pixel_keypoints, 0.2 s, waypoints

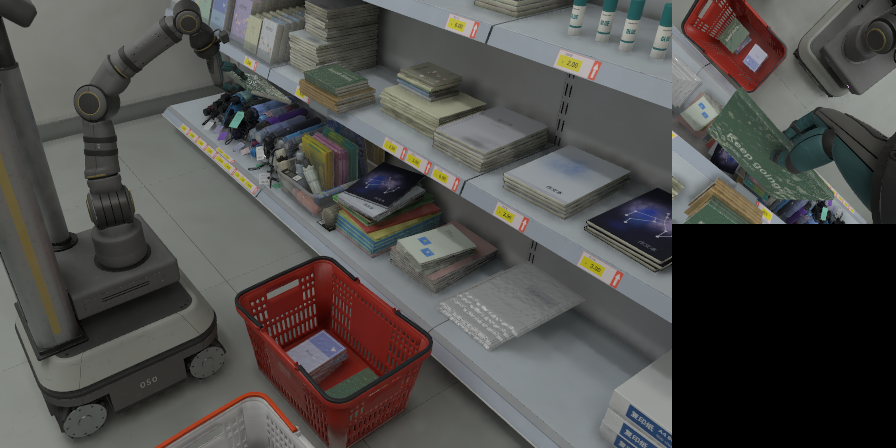R -241 -372 1593, 74 7 67, -36 89 30, 5, tips 14 34 103, 17 51 105, 3 51 105. Base. Camera 1378, 0 -83 -56

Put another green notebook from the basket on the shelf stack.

R366268500408280501406289499t500518491i500490497m501494497 B502534498
